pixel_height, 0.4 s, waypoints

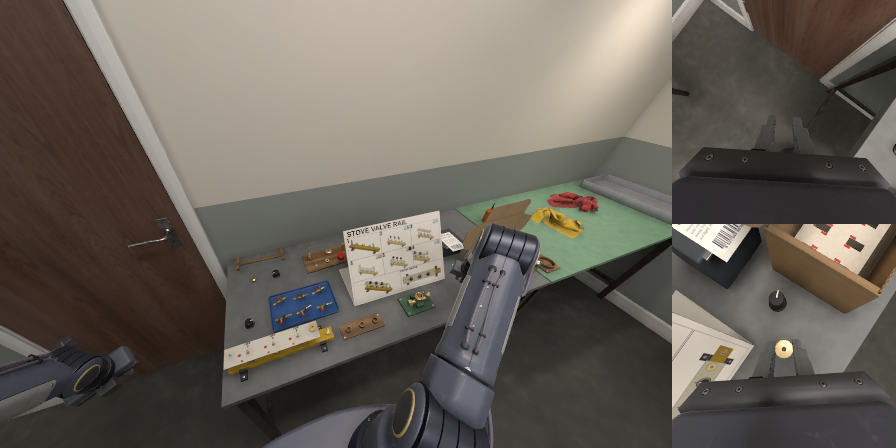R 513 743 572, 24 89 38, 84 0 -54, 24. L -554 666 205, -30 92 24, 64 1 77, 24. Base. Head -20 39. Camera 798, 0 63 78, 100 0 0

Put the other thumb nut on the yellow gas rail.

R441276109500444500477 L120375131500500500500 B500500500 E500500
